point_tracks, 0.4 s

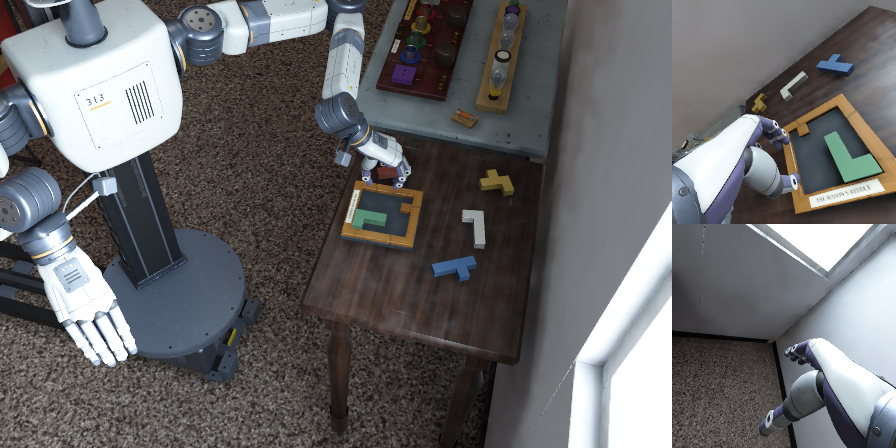R -337 145 998, 0 62 79, 61 62 -49, 96, tips 15 -12 123, 21 106 124, 4 106 125, -13 107 122, -28 104 102. L 106 -97 1520, 1 58 82, -100 -5 5, 45, tips 15 -17 124, 24 -77 125, 6 -76 125, -10 -40 66, -21 -39 60. Camera 1209, 0 -62 -79
0: (84.2, 275.7, 0.904)
1: (91.2, 294.2, 1.026)
2: (126.2, 348.2, 0.970)
3: (0.015, -0.012, 0.123)
4: (0.021, 0.106, 0.124)
5: (0.004, 0.106, 0.125)
6: (-0.013, 0.107, 0.122)
7: (-0.028, 0.104, 0.102)
10: (384.8, 144.4, 1.422)
11: (367.7, 179.4, 1.521)
12: (396.3, 180.8, 1.518)
13: (0.015, -0.017, 0.124)
14: (0.024, -0.077, 0.125)
15: (0.006, -0.076, 0.125)
16: (-0.010, -0.040, 0.066)
17: (-0.021, -0.039, 0.060)

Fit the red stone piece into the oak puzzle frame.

0: (84.3, 275.8, 0.904)
1: (91.3, 294.3, 1.026)
2: (126.4, 348.2, 0.970)
10: (389.2, 138.5, 1.432)
11: (371.6, 177.7, 1.523)
12: (396.7, 169.1, 1.539)
13: (0.015, -0.016, 0.124)
